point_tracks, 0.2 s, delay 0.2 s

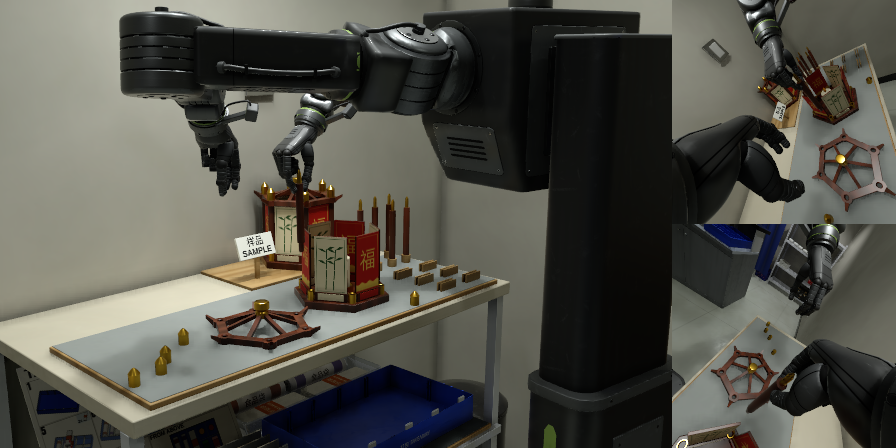R -70 -70 1468, 10 99 11, -77 14 -62, 3, tips 13 28 104, 13 50 105, 5 37 54, -8 33 49, -17 31 47. L -182 -63 1309, 1 97 22, -9 22 -97, 43, tips 12 -11 104, 20 -67 105, 6 -67 105, -8 -34 55, -18 -33 50. Base. Camera 507, 0 -98 -22
0: (290.8, 121.5, 1.455)
1: (302.5, 185.1, 1.475)
2: (292.6, 186.5, 1.461)
3: (0.013, 0.028, 0.104)
4: (0.013, 0.050, 0.105)
5: (0.005, 0.037, 0.054)
6: (-0.008, 0.033, 0.049)
7: (-0.017, 0.031, 0.047)
10: (223.2, 112.8, 1.282)
11: (221.6, 188.5, 1.278)
12: (230.1, 181.8, 1.340)
13: (0.012, -0.011, 0.104)
14: (0.020, -0.067, 0.105)
15: (0.006, -0.067, 0.105)
16: (-0.008, -0.034, 0.055)
17: (-0.018, -0.033, 0.050)
base: (0.000, 0.000, 0.000)

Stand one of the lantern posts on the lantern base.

0: (290.8, 160.4, 1.469)
1: (301.5, 222.8, 1.490)
2: (293.7, 224.4, 1.476)
3: (0.014, 0.038, 0.100)
4: (0.014, 0.040, 0.102)
6: (-0.008, 0.034, 0.049)
7: (-0.016, 0.031, 0.047)
10: (223.7, 112.6, 1.283)
11: (222.1, 188.3, 1.279)
12: (230.5, 181.7, 1.340)
13: (0.013, -0.012, 0.104)
